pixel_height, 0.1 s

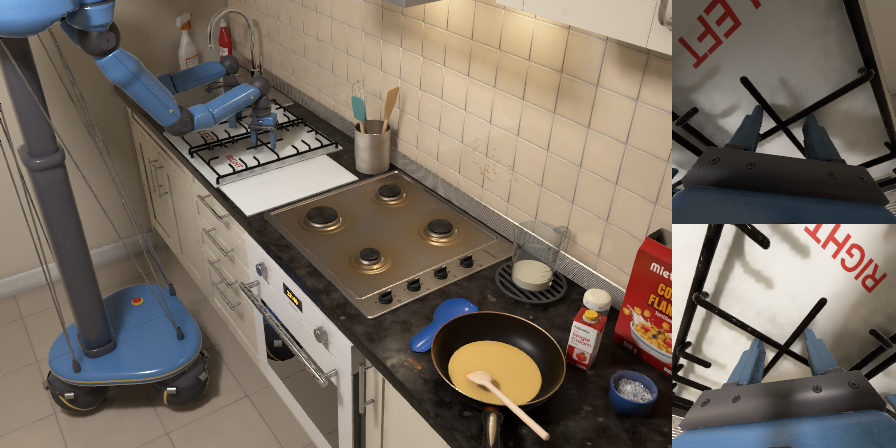R -275 1030 2094, 0 100 0, -98 0 22, 56. L -406 1030 2309, 0 100 0, 22 0 98, 56. Base. Camera 1066, -1 55 84, 100 2 0

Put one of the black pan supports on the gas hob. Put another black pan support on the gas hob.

R264145036500500500470 L235120037500500500470 B500500500
